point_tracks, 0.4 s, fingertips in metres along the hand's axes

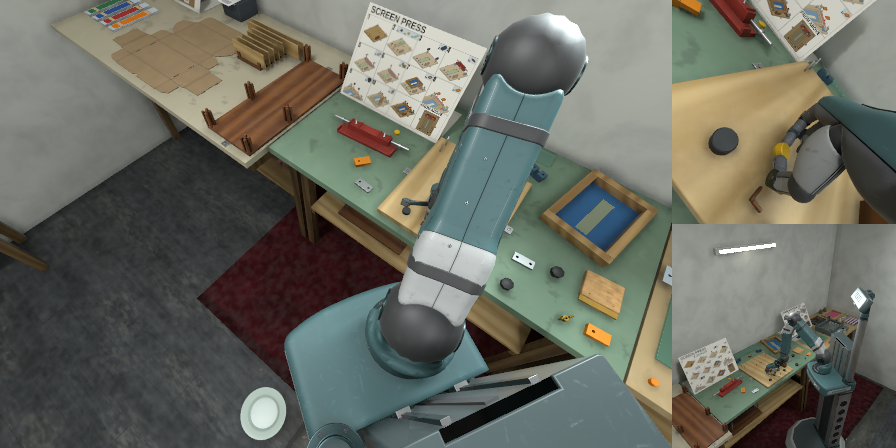R 274 -39 919, 0 51 86, 40 -79 46, 7, tips 17 31 106, 18 61 107, 7 44 65. Base. Camera 764, 1 -51 -86
0: (440.6, 184.7, 0.815)
1: (427.4, 213.3, 0.913)
2: (429.9, 206.2, 0.925)
3 thumb: (0.017, 0.031, 0.106)
4 index: (0.018, 0.061, 0.107)
5 middle: (0.007, 0.044, 0.065)
base: (0.000, 0.000, 0.000)

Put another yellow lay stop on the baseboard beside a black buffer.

0: (440.6, 184.8, 0.815)
1: (427.5, 213.4, 0.913)
2: (429.9, 206.3, 0.925)
3 thumb: (0.017, 0.030, 0.106)
4 index: (0.018, 0.062, 0.107)
5 middle: (0.007, 0.045, 0.065)
